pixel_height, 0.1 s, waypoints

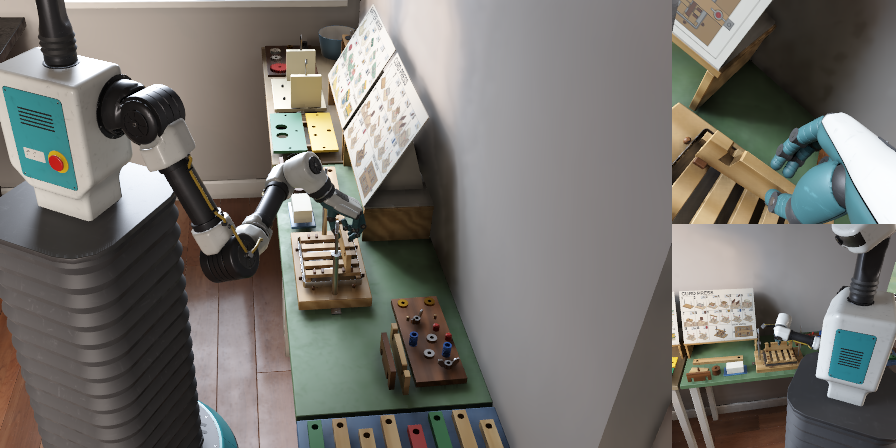R 55 1076 1508, 0 100 -5, 99 0 14, 18, tips 15 30 125, 24 63 125, 6 64 125, -10 40 66, -22 39 59. Base. Camera 1195, 2 57 82, 100 -3 0

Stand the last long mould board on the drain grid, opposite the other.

R382230157503480501499t499500500i500500500m500499500r500500499l500500500 B500499500
